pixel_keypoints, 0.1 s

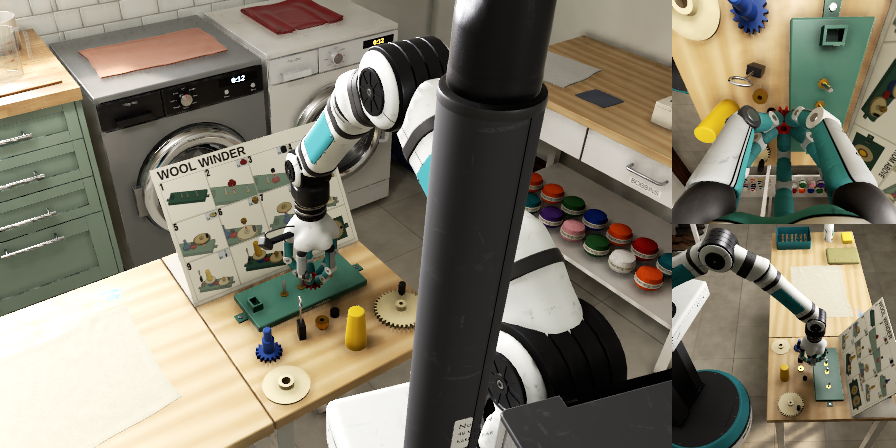R -47 100 1301, 0 81 59, 37 -55 75, 13, tips 0 -15 146, 14 -4 146, 9 12 146, -9 12 146, -15 -4 147. Base. Camera 960, 0 -81 -59

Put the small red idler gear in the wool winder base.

R466487527465562530470553522t500509495i485503491m491488491r508489492l515504491
